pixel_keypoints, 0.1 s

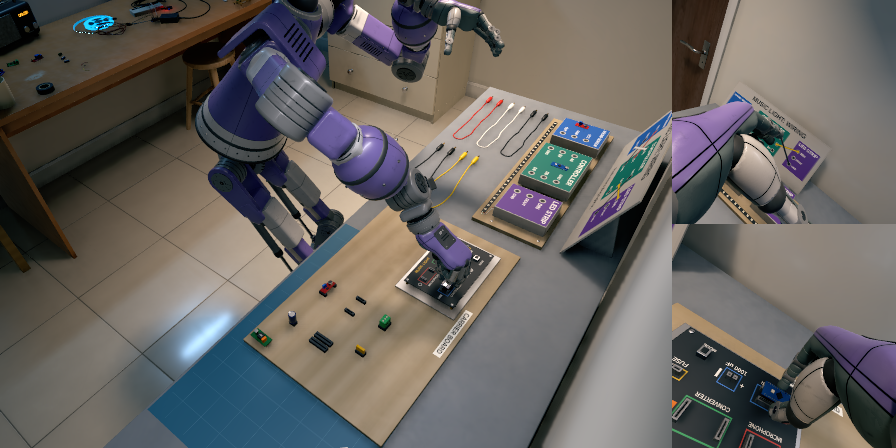R 236 113 1034, 8 74 66, 74 40 -54, 9, tips 15 30 125, 16 61 126, 6 45 63, -10 43 56. L 304 -390 1106, 13 95 -29, -99 12 -7, 96, tips 15 12 123, 21 -106 124, 4 -106 125, -13 -107 122. Base. Camera 864, -4 -72 -70

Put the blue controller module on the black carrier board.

R617517500605574501619586498t500495500i499507500m500500502r500499502
